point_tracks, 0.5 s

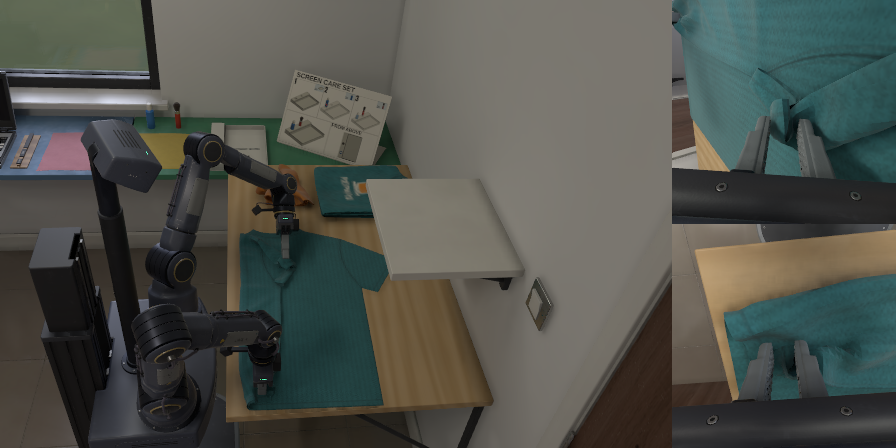R -189 412 1571, -9 76 64, -13 -65 75, 19. L -157 98 1919, 4 99 -16, -15 17 97, 24. Base. Camera 2172, 9 -76 -64
0: (261.5, 355.4, 1.494)
1: (261.1, 391.2, 1.557)
2: (260.6, 378.3, 1.586)
10: (283.3, 216.6, 1.938)
11: (283.9, 255.4, 1.940)
12: (285.0, 253.7, 1.897)
base: (0.000, 0.000, 0.000)

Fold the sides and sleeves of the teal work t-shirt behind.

0: (261.3, 355.5, 1.494)
1: (260.9, 390.3, 1.559)
2: (260.5, 379.4, 1.584)
10: (283.0, 216.6, 1.937)
11: (283.7, 255.2, 1.933)
12: (284.5, 254.0, 1.903)
